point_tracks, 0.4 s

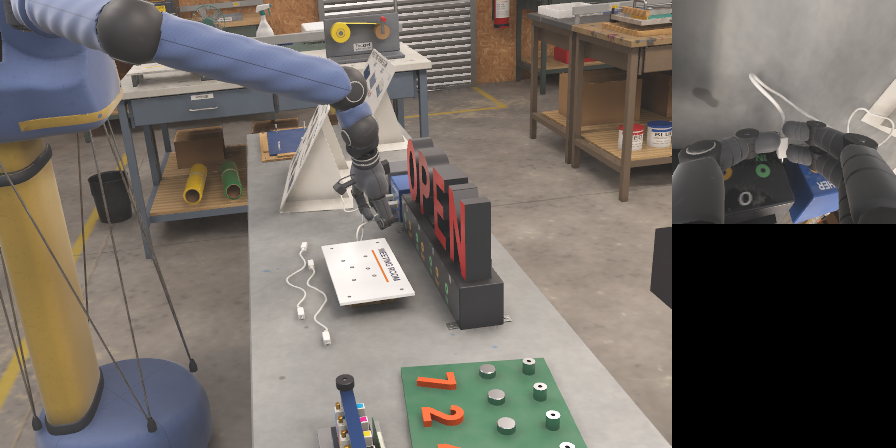R 96 -13 1714, 17 69 70, -42 -59 68, 4, tips 0 -16 158, 15 7 160, -15 14 160. Base. Camera 673, -8 -93 -37
0: (368.8, 179.6, 1.629)
1: (378.5, 220.3, 1.706)
2: (373.7, 214.3, 1.722)
3: (0.000, -0.016, 0.158)
4: (0.015, 0.007, 0.160)
5: (-0.015, 0.014, 0.160)
base: (0.000, 0.000, 0.000)

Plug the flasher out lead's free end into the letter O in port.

0: (379.2, 186.9, 1.620)
1: (381.6, 224.1, 1.708)
2: (379.6, 217.6, 1.720)
3: (0.000, -0.002, 0.150)
4: (0.015, -0.004, 0.153)
5: (-0.015, 0.002, 0.153)
base: (0.000, 0.000, 0.001)
